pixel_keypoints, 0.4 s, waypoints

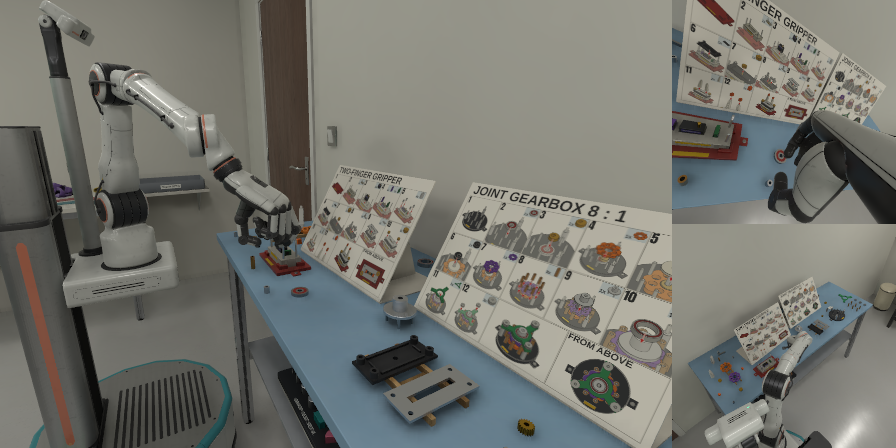R -163 59 858, -5 96 28, 100 5 -1, 15, tips 25 41 155, 24 93 156, 9 62 106, -14 57 94, -30 56 84. Base. Camera 387, -1 -96 -26

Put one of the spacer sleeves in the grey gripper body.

R426509498423583493435581499t500500500i500499500m500500500r500500500l501500500
